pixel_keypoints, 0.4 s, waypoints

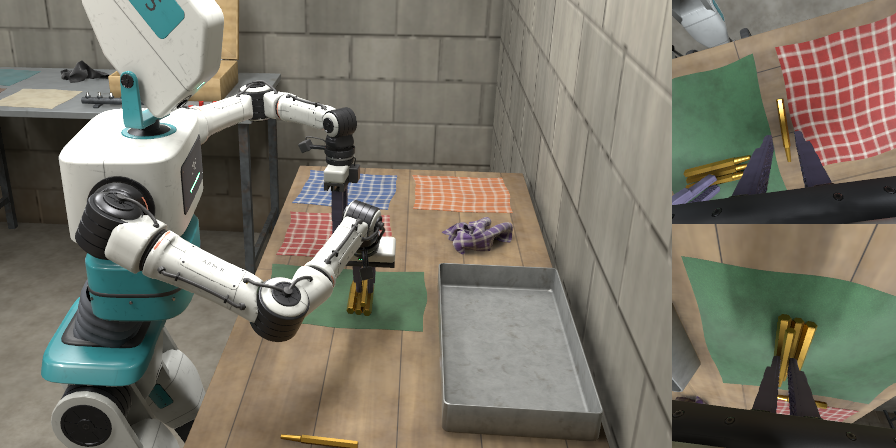R 63 134 1750, 5 56 83, -100 -4 9, 13. L 9 10 1894, 0 91 41, 21 -40 89, 34. Base. Camera 876, 0 -91 -41

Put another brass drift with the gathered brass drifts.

R527547500538591499518590500 L503434500 B500500500
